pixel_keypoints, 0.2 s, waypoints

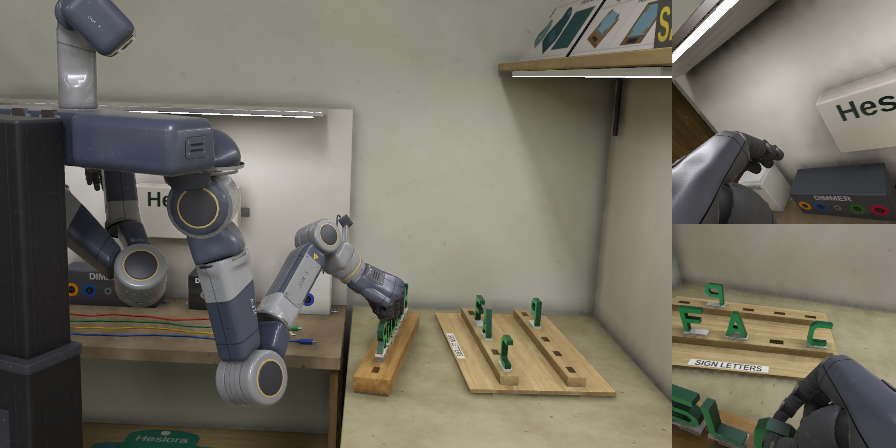R 106 182 1567, 13 77 63, 97 4 -25, 2, tips 16 33 125, 16 57 126, 6 44 67, -10 42 59, -21 40 54. L -485 -58 1715, -6 83 56, 47 52 -72, 96, tips 15 12 123, 21 -106 124, 4 -106 125, -13 -107 122, -28 -104 102. Base. Camera 1462, 3 -98 -19

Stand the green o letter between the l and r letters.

R548559500546624500559626499t500497500i500503500m500500500r500500500l500500500 L276388500 B500500500
